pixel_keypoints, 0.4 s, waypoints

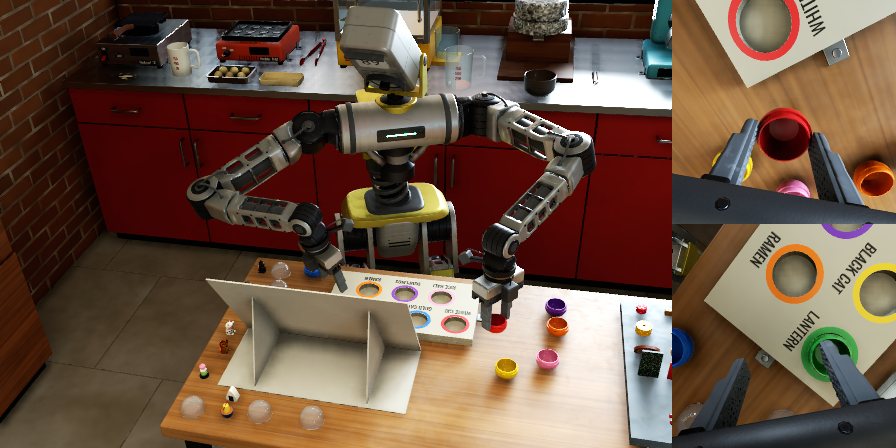R -7 134 1822, 29 69 66, 60 40 -69, 65. L 355 210 1677, 6 84 55, 81 -36 46, 48. Base. Camera 2034, -7 -83 -55

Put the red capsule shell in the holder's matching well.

R463514538467543541495559548 L622558523630614521612629524 B500500500
